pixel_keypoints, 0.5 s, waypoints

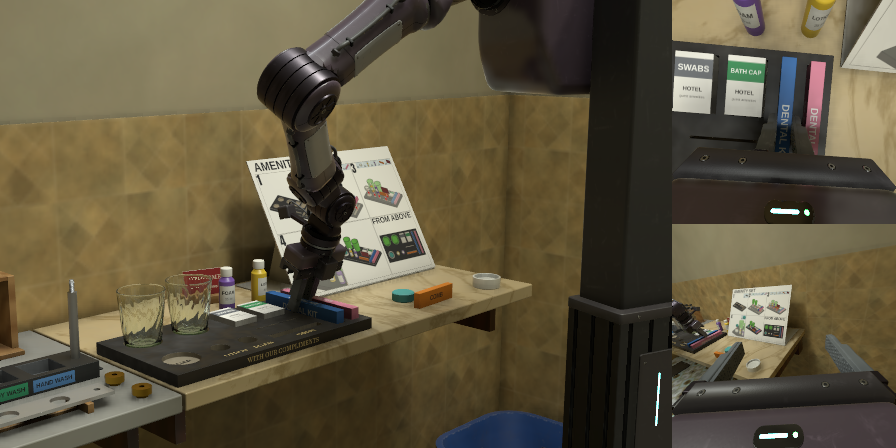R 591 -117 1989, -95 1 30, 30 -14 94, 110. L -66 142 1704, -28 86 42, 70 -12 70, 17. Base. Camera 1290, 0 -98 -18

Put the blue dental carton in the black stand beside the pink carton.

R837413500777420500778412500 L480532500472613502453620498 B500500500
